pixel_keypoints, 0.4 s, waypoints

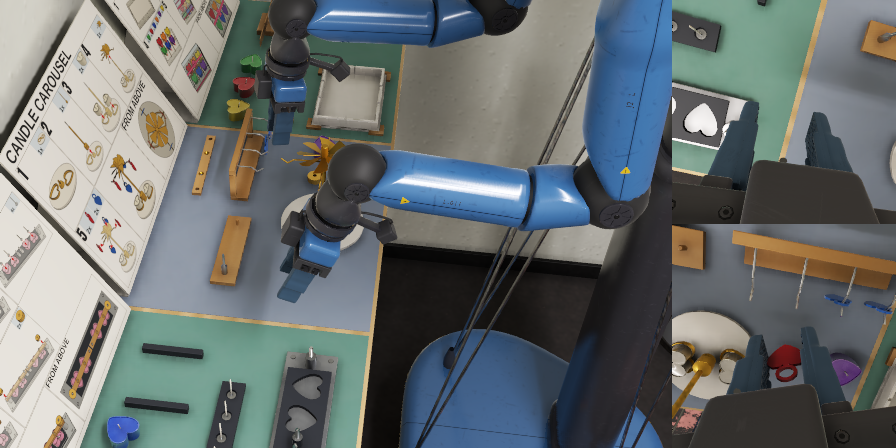R -96 -156 1595, -14 72 68, -24 -69 68, 28. L -64 78 1341, -41 64 66, 4 -71 71, 40. Base. Camera 1954, 3 -71 -70

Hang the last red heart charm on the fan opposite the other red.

R474256437466362441446341430 L488501500 B500500500
